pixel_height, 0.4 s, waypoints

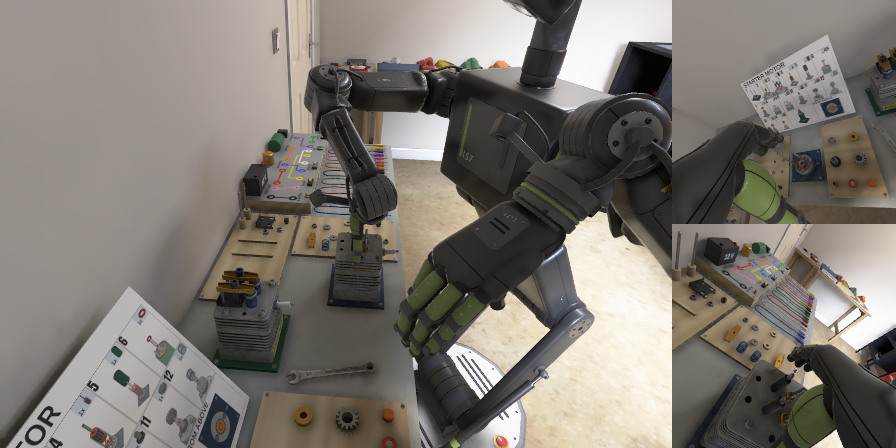R 60 518 700, -3 100 9, 7 -9 99, 96, tips 15 -20 119, 21 114 119, 4 115 121, -13 115 117, -28 112 97. L 133 313 291, 0 100 0, 94 0 34, 96, tips 15 12 123, 21 -106 124, 4 -106 125, -13 -107 122, -28 -104 102. Base. Camera 652, 1 56 83, 100 -2 0

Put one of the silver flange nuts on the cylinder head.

R358219187500500500500t500500500i500500500m500500500r500500500l500500500 L452313339 B500500500
